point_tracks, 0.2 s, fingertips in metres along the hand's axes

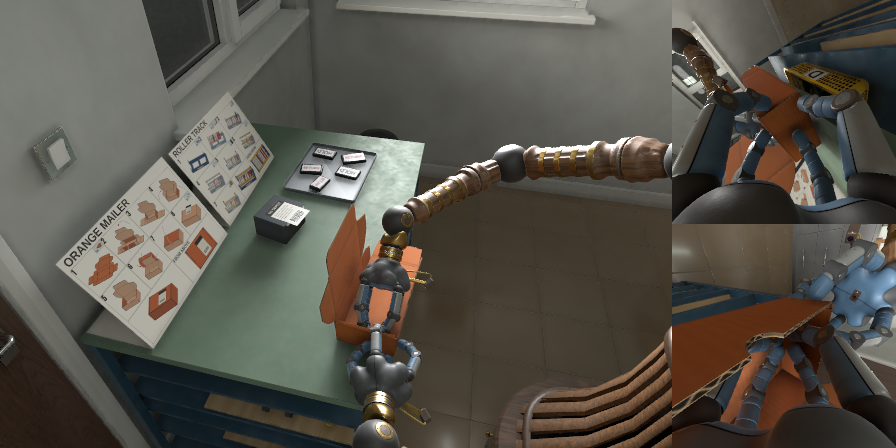R 91 262 1107, -24 95 -20, -80 -31 -51, 14, tips 0 -15 178, 22 -1 181, 2 19 180, -14 3 178. L 112 285 1052, 15 -35 92, 23 92 31, 62, tips 0 40 179, 39 1 178, 0 -42 180, -37 -4 179. Base. Camera 1783, -2 -74 -67
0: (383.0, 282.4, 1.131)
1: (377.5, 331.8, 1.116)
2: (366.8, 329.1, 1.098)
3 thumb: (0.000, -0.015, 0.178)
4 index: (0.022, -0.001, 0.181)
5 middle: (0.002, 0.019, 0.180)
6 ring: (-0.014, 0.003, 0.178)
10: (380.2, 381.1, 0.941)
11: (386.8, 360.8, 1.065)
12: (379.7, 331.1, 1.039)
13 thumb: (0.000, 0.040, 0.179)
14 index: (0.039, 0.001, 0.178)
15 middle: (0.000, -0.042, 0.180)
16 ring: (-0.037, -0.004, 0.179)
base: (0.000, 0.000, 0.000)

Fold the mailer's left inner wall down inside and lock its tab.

0: (382.8, 284.8, 1.131)
1: (380.3, 334.9, 1.121)
2: (364.1, 331.1, 1.095)
3 thumb: (0.000, -0.020, 0.181)
4 index: (0.028, -0.001, 0.183)
5 middle: (0.000, 0.031, 0.185)
6 ring: (-0.020, -0.005, 0.181)
10: (384.5, 376.7, 0.931)
11: (384.7, 355.1, 1.054)
12: (382.3, 331.1, 1.034)
13 thumb: (0.000, 0.040, 0.178)
14 index: (0.038, 0.000, 0.179)
15 middle: (-0.005, -0.023, 0.172)
16 ring: (-0.038, -0.010, 0.179)
